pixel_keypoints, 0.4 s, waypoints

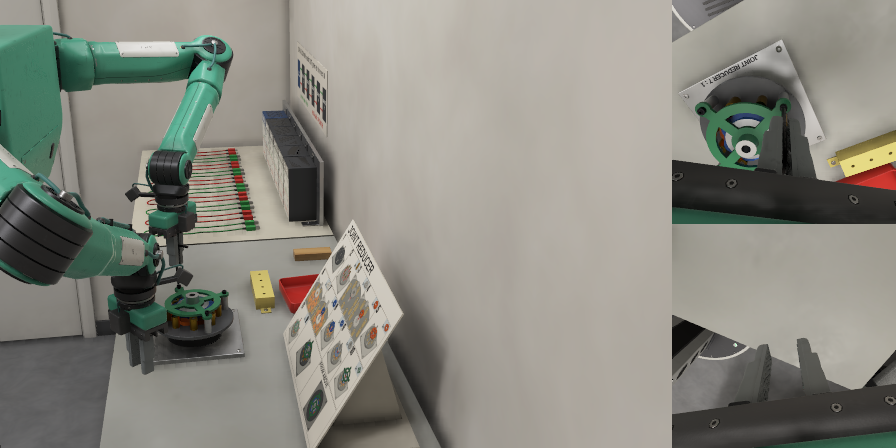R -342 243 1340, -2 93 37, 74 26 -62, 26. L -349 78 1661, -2 93 37, 42 -33 85, 5. Base. Camera 843, 1 -93 -37

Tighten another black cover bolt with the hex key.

R301614500 L337476499339551497342555501 B500500500
